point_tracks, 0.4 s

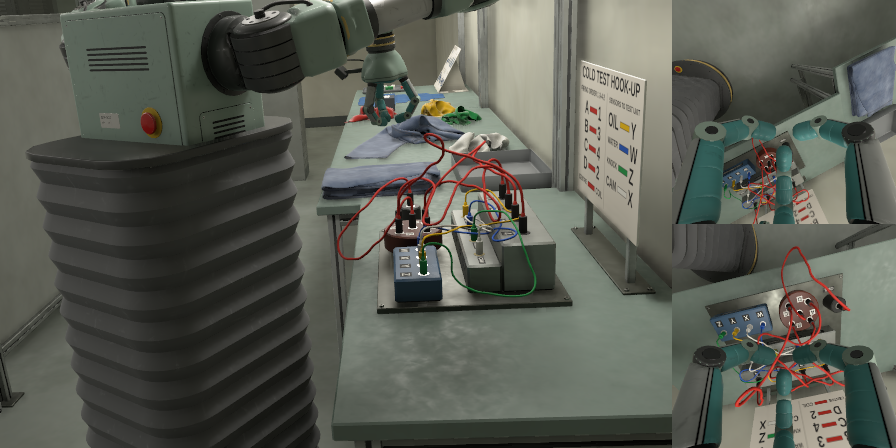R 113 -210 1469, 15 93 35, 71 -34 62, 22, tips 0 -19 133, 17 9 133, -16 9 132. L -241 -345 1688, 19 84 50, -9 -49 86, 22, tips 0 19 133, 16 -9 133, -17 -10 133. Base. Camera 561, -8 -95 -29
0: (382.2, 64.2, 1.427)
1: (382.5, 124.8, 1.456)
2: (395.9, 119.6, 1.482)
3: (0.000, -0.019, 0.133)
4: (0.017, 0.009, 0.133)
5: (-0.016, 0.009, 0.132)
10: (220.4, 29.3, 1.628)
11: (234.5, 75.8, 1.706)
12: (233.8, 81.4, 1.670)
13: (0.000, 0.019, 0.133)
14: (0.016, -0.009, 0.133)
15: (-0.017, -0.010, 0.133)
base: (0.000, 0.000, 0.000)

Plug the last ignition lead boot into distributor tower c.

0: (402.1, 15.6, 1.358)
1: (406.3, 79.9, 1.389)
2: (416.4, 74.1, 1.419)
4: (0.017, 0.010, 0.133)
10: (220.5, 29.3, 1.628)
11: (234.5, 75.7, 1.707)
12: (233.9, 81.5, 1.669)
14: (0.017, -0.009, 0.133)
